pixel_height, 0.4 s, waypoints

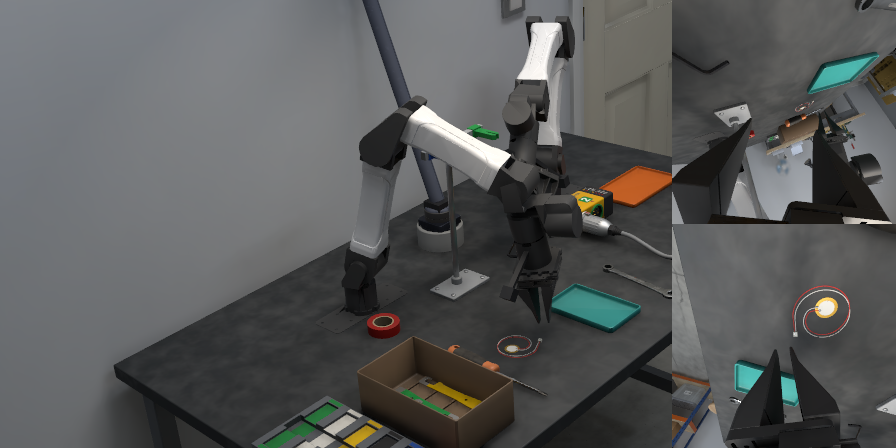R 260 998 1633, 20 98 5, -92 17 35, 15. L 293 948 1934, -23 66 -71, 59 -49 -65, 75. Camera 1056, -5 43 90, 99 11 0

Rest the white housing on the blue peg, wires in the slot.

R539333016506509495501
